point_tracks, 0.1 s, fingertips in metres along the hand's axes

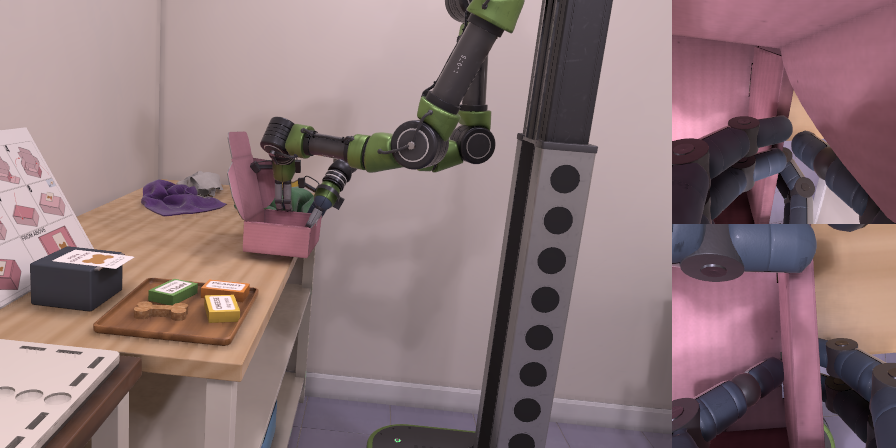R -83 24 1638, -49 83 25, 7 -25 97, 5, tips 0 -7 142, 12 16 147, -12 14 146. L -133 -47 1635, -2 86 51, 5 -51 86, 1, tips 0 14 146, 12 -4 143, -12 -5 143. Base. Camera 414, 8 -97 -22
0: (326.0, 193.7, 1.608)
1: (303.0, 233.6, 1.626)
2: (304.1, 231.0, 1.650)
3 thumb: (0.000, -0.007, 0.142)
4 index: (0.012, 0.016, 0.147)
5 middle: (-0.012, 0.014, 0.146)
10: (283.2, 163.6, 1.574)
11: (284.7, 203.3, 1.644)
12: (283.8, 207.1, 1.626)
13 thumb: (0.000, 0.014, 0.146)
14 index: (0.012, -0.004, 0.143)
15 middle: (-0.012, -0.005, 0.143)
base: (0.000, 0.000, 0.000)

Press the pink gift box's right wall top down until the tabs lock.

0: (325.9, 194.8, 1.609)
1: (303.3, 234.5, 1.629)
2: (304.1, 232.5, 1.648)
3 thumb: (0.000, -0.004, 0.140)
4 index: (0.012, 0.008, 0.144)
5 middle: (-0.012, 0.009, 0.145)
10: (282.9, 168.6, 1.576)
11: (285.3, 206.2, 1.655)
12: (283.4, 214.0, 1.619)
13 thumb: (0.000, 0.013, 0.146)
14 index: (0.012, -0.028, 0.152)
15 middle: (-0.012, -0.025, 0.151)
